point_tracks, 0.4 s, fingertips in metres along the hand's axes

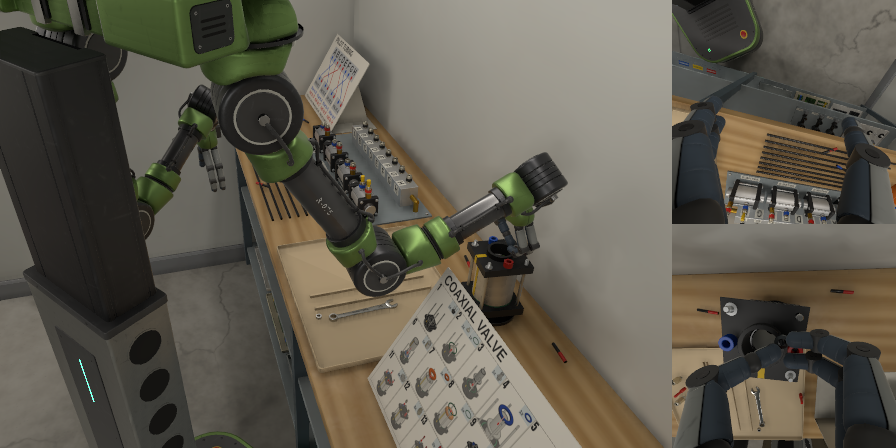R 387 55 1234, 16 79 60, 34 52 -78, 3, tips 0 -11 129, 12 11 131, -12 6 129. L -344 -138 1547, -1 83 55, -46 -49 74, 126, tips 0 75 145, 12 -74 147, -12 -74 147. Base. Camera 1780, 1 -83 -55
0: (514.6, 203.5, 1.163)
1: (509.7, 245.1, 1.243)
2: (515.9, 251.0, 1.225)
3 thumb: (0.000, -0.011, 0.129)
4 index: (0.012, 0.011, 0.131)
5 middle: (-0.012, 0.006, 0.129)
10: (203.6, 131.9, 1.481)
11: (201.3, 161.4, 1.601)
12: (217.1, 184.3, 1.493)
13 thumb: (0.000, 0.075, 0.145)
14 index: (0.012, -0.074, 0.147)
15 middle: (-0.012, -0.074, 0.147)
base: (0.000, 0.000, 0.000)

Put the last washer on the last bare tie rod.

0: (536.7, 208.9, 1.164)
1: (524.4, 253.3, 1.238)
2: (526.9, 258.8, 1.221)
3 thumb: (0.000, -0.009, 0.128)
4 index: (0.012, 0.007, 0.129)
5 middle: (-0.012, 0.007, 0.129)
10: (203.6, 131.9, 1.481)
11: (201.4, 161.4, 1.602)
12: (217.1, 184.3, 1.494)
